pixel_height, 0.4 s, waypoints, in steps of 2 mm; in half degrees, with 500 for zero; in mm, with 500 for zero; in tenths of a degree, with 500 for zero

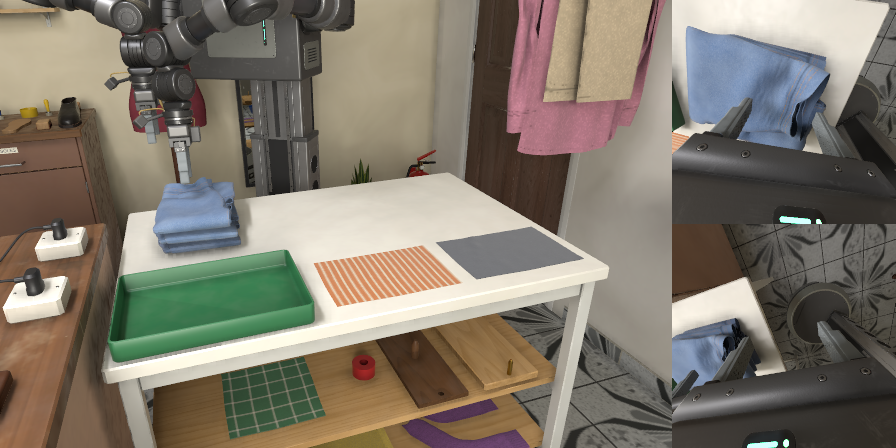R -489 307 1301, 0 100 0, -23 0 97, 90. L -368 370 1140, 3 99 -15, -22 15 96, 85. Base. Camera 1313, -1 41 91, 100 2 0

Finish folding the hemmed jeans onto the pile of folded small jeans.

R153133503 L185174473507500502458 B500500499
